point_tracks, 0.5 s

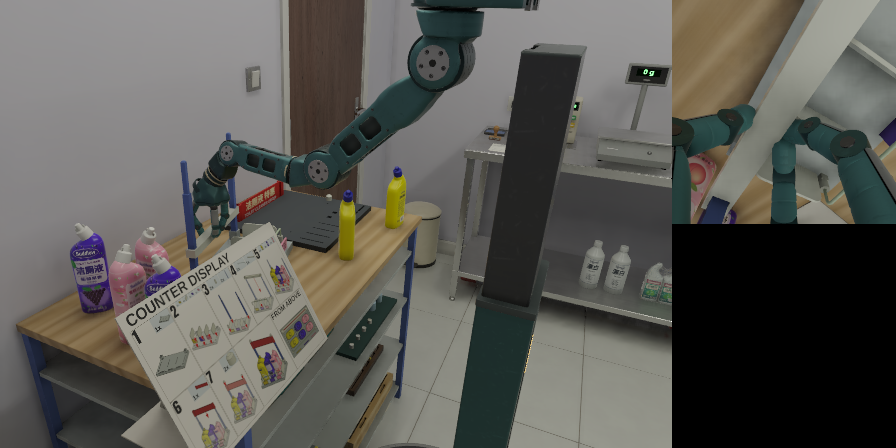R -331 25 1365, -4 91 42, 98 11 -13, 14, tips 0 -33 152, 5 3 152, -6 4 146. Base. Camera 718, 2 -91 -41
0: (210.1, 190.9, 1.314)
1: (206.8, 231.5, 1.367)
2: (218.8, 232.9, 1.362)
3: (0.000, -0.033, 0.152)
4: (0.005, 0.003, 0.152)
5: (-0.006, 0.004, 0.146)
base: (0.000, 0.000, 0.000)

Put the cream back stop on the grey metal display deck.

0: (212.0, 209.9, 1.337)
1: (210.9, 249.3, 1.389)
2: (217.8, 250.2, 1.386)
3: (0.000, 0.006, 0.131)
4: (-0.015, -0.022, 0.129)
5: (-0.004, -0.014, 0.139)
